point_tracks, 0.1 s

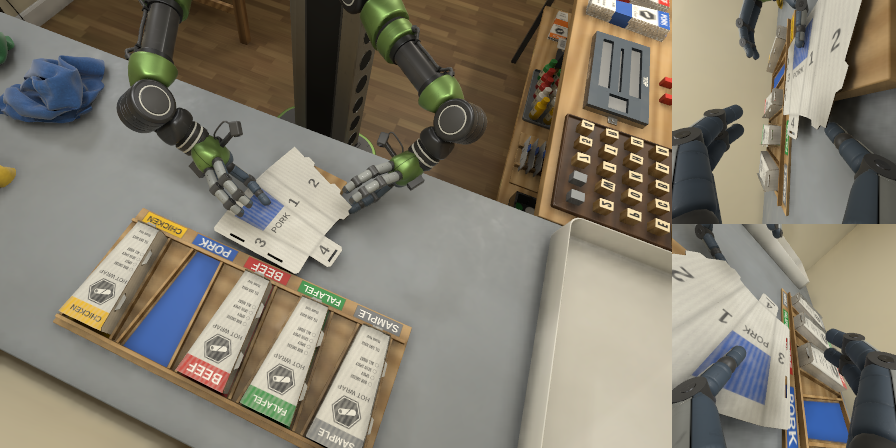R -155 -42 677, 67 74 0, -18 16 -97, 87, tips 0 -52 146, 12 53 146, -12 52 147. L 35 -45 695, -84 53 -7, 6 22 97, 90, tips 0 55 145, 12 -52 146, -12 -53 147. Base. Camera 676, 7 -44 -89
0: (208.9, 153.0, 0.677)
1: (262.8, 197.7, 0.729)
2: (239.8, 203.6, 0.625)
3: (0.000, -0.052, 0.146)
4: (0.012, 0.053, 0.146)
5: (-0.012, 0.052, 0.147)
10: (405.6, 166.8, 0.702)
11: (353.8, 207.0, 0.748)
12: (353.1, 190.8, 0.641)
13: (0.000, 0.055, 0.145)
14: (0.012, -0.052, 0.146)
15: (-0.012, -0.053, 0.147)
base: (0.000, 0.000, 0.000)

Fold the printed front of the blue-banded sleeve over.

0: (209.0, 153.4, 0.678)
1: (262.9, 198.1, 0.732)
2: (239.7, 204.1, 0.625)
3: (0.000, -0.055, 0.145)
5: (-0.012, 0.053, 0.147)
10: (405.0, 158.3, 0.686)
11: (351.6, 200.9, 0.724)
12: (358.3, 187.7, 0.615)
13: (0.000, 0.054, 0.145)
